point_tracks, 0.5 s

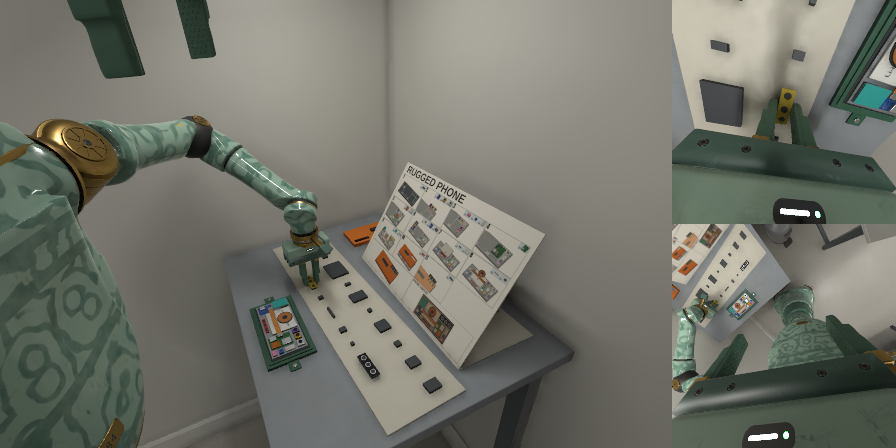R -120 -125 248, 8 86 50, -5 50 -86, 110. L -67 145 922, 7 87 49, -90 27 -35, 20. Base. Camera 603, -8 -86 -50
0: (94.7, -202.3, 0.188)
1: (201.4, 41.2, 0.304)
2: (111.5, 54.3, 0.192)
10: (304.4, 239.5, 0.863)
11: (302.7, 280.4, 0.915)
12: (316.7, 275.4, 0.929)
base: (0.000, 0.000, 0.000)

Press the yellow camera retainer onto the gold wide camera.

0: (94.1, -202.6, 0.188)
1: (201.1, 41.2, 0.304)
2: (110.9, 54.2, 0.192)
10: (303.8, 237.3, 0.859)
11: (303.4, 278.1, 0.912)
12: (315.0, 273.9, 0.924)
